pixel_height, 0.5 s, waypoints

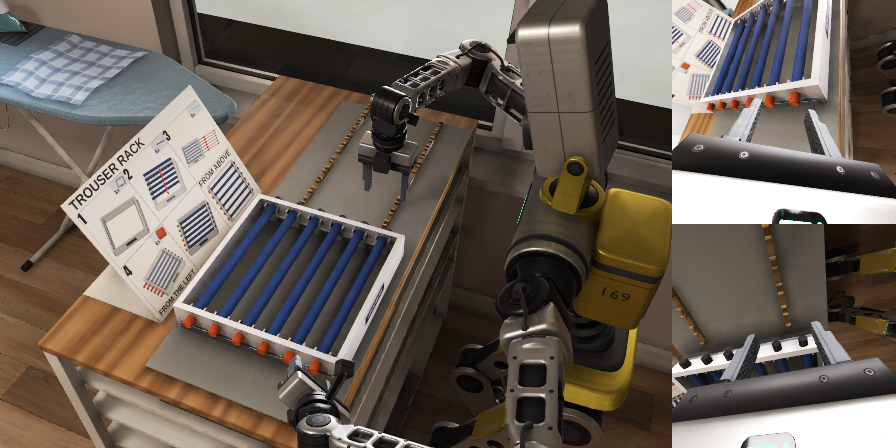R 91 938 1062, 0 100 -1, 92 0 -39, 70. L -58 968 625, -11 52 85, 70 64 -30, 58. Base. Camera 1063, -1 70 71, 100 2 0

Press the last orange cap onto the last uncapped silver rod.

R386180141501500500500 L303372131499500500512 B499500500
